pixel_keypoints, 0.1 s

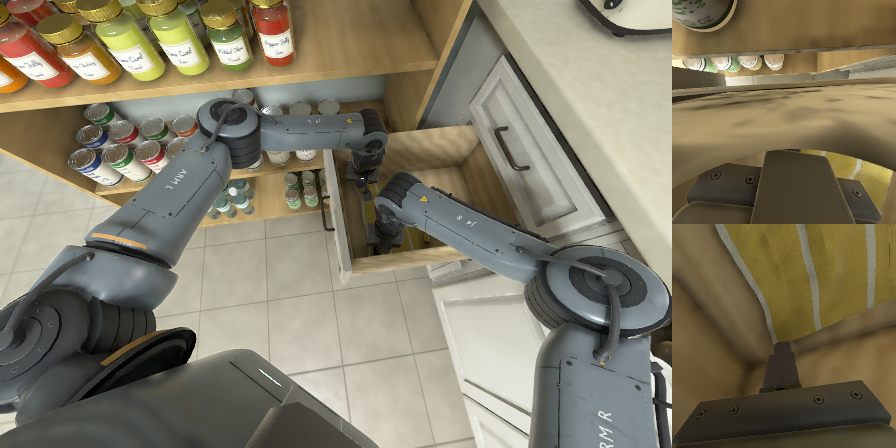R 128 83 699, -4 52 85, 100 5 1, 0. L 85 -143 785, 3 18 98, 100 9 -4, 0. Base. Head 31 69. Camera 1184, 0 -36 -93

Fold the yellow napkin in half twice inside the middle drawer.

R548510501531537502550538502 L527417502533439500515438502 B500500500
